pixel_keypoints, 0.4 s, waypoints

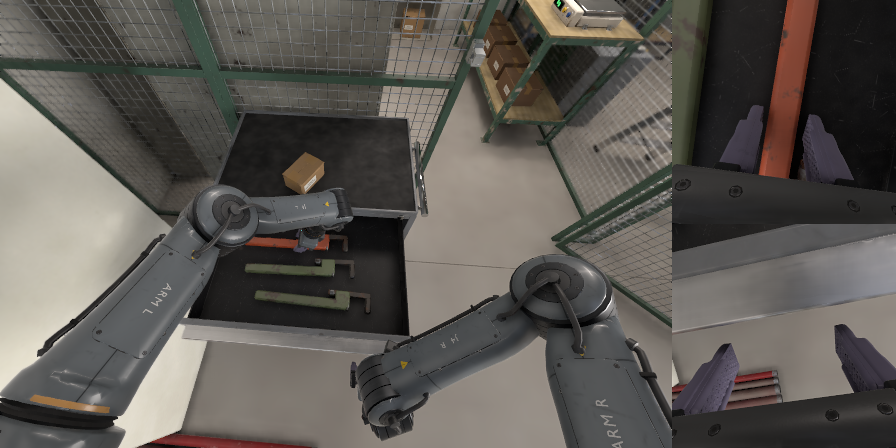R 98 376 650, 2 22 97, 100 7 -4, 94. L -122 61 852, -41 37 83, 7 -90 44, 41. Base. Head 14 60. Camera 775, 0 -50 -87

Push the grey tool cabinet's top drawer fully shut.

R544735511 L473496444462504452460530451 B500500500 E500500
